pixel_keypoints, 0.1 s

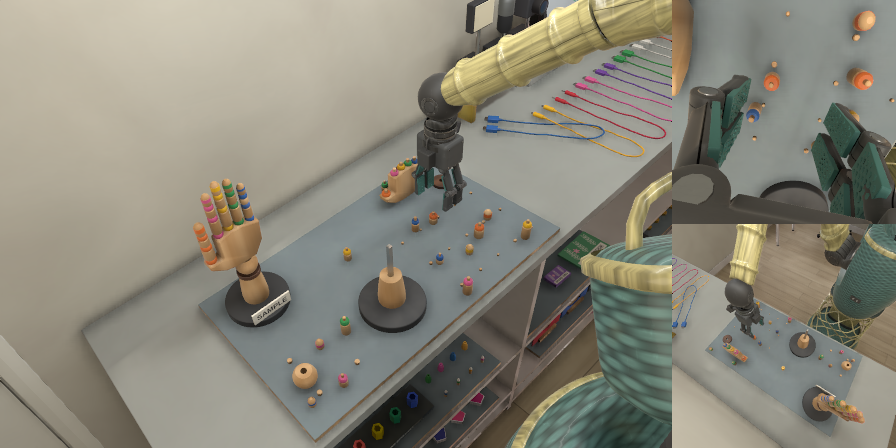R 219 -69 1161, 10 72 68, 64 48 -60, 67. Camera 892, -11 -72 -69

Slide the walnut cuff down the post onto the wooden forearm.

R609367536593422534622446535
